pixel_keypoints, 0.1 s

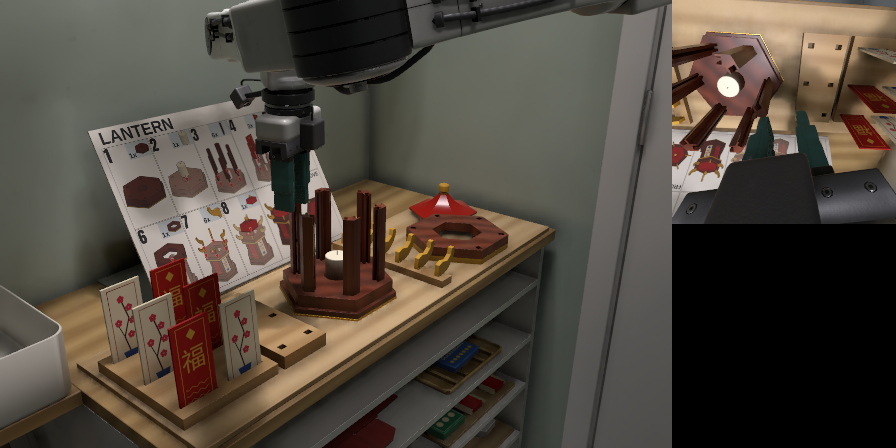R -62 -36 967, 0 92 38, -46 34 -82, 27. Base. Camera 527, -1 -93 -38

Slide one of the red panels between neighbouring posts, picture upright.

R427342468436462475428482464 B500500500
